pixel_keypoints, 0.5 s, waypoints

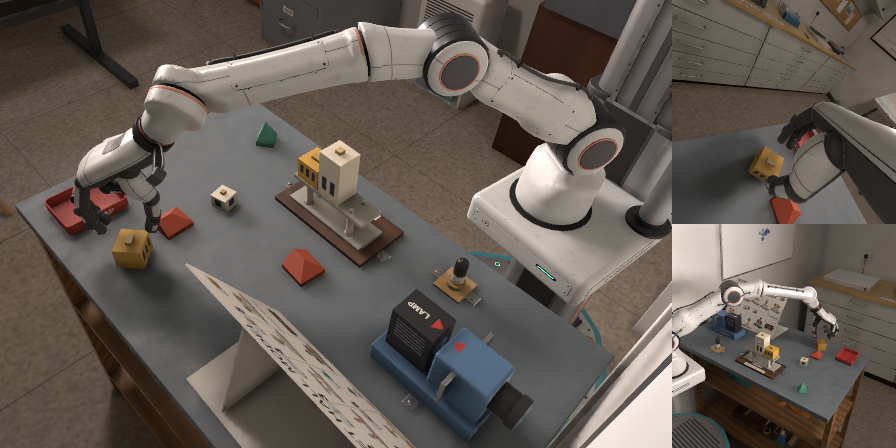R -374 -3 1003, -4 68 73, -100 -7 1, 65, tips 21 23 177, 34 109 178, 9 109 178, -14 57 94, -30 55 84. Camera 849, 6 -68 -73

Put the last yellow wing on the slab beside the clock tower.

R275432509315507509269502509t500502500i500500500m500499500r500500500l500500499
